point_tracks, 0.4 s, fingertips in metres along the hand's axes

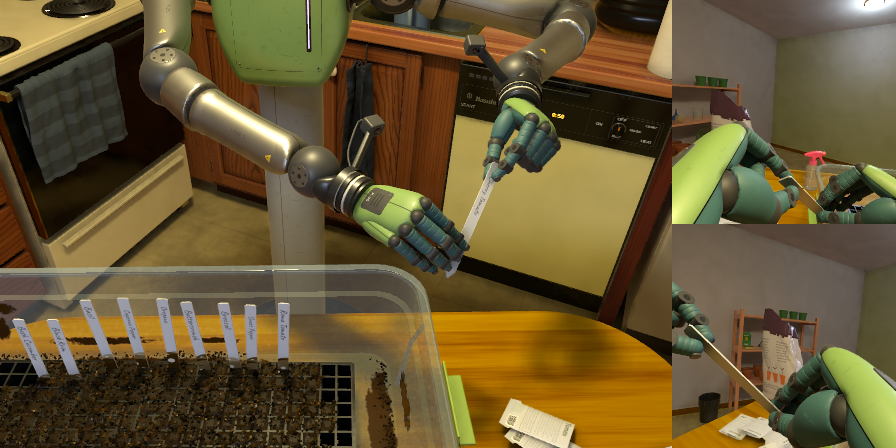R 157 29 795, 78 59 20, 26 0 -97, 0, tips 15 38 125, 21 51 126, 4 50 125, -13 48 123, -28 49 109. L 211 -68 807, -53 83 -18, -41 -6 91, 0, tips 16 -40 123, 17 -56 125, 6 -45 63, -10 -43 56, -22 -42 51. Camera 752, 0 -79 -61
0: (384.6, 190.3, 0.771)
1: (451.4, 245.3, 0.805)
2: (458.2, 245.8, 0.785)
3 thumb: (0.015, 0.038, 0.125)
4 index: (0.021, 0.051, 0.126)
5 middle: (0.004, 0.050, 0.125)
6 ring: (-0.013, 0.048, 0.123)
7 little: (-0.028, 0.049, 0.109)
10: (536.2, 100.3, 0.829)
11: (489.2, 172.1, 0.816)
12: (499.0, 171.9, 0.798)
13 thumb: (0.016, -0.040, 0.123)
14 index: (0.017, -0.056, 0.125)
15 middle: (0.006, -0.045, 0.063)
16 ring: (-0.010, -0.043, 0.056)
17 little: (-0.022, -0.042, 0.051)

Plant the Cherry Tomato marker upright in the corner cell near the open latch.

0: (384.7, 190.4, 0.770)
1: (451.5, 245.3, 0.805)
2: (458.3, 245.8, 0.785)
3 thumb: (0.016, 0.052, 0.120)
4 index: (0.020, 0.044, 0.123)
5 middle: (0.004, 0.048, 0.124)
6 ring: (-0.013, 0.047, 0.122)
10: (536.3, 147.1, 0.837)
11: (476.2, 204.1, 0.815)
12: (486.6, 204.5, 0.795)
13 thumb: (0.016, -0.036, 0.123)
14 index: (0.016, -0.060, 0.125)
15 middle: (0.006, -0.045, 0.062)
16 ring: (-0.010, -0.043, 0.055)
